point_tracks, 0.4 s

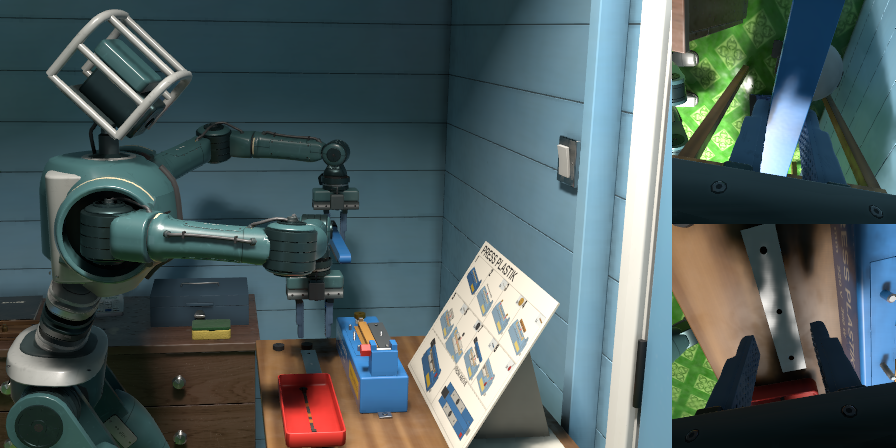R -44 215 1836, -1 98 21, 99 -2 13, 44. L -3 33 2245, -1 98 21, 99 -1 12, 25. Base. Camera 1477, 2 -98 -21
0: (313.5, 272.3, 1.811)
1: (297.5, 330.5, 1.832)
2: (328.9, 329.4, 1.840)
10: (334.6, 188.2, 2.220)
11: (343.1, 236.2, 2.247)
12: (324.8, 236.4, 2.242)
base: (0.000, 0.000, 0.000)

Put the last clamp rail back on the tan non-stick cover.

0: (310.5, 289.4, 1.819)
1: (294.4, 347.0, 1.840)
2: (325.7, 346.0, 1.848)
10: (334.5, 187.8, 2.220)
11: (338.0, 235.8, 2.246)
12: (329.9, 235.9, 2.243)
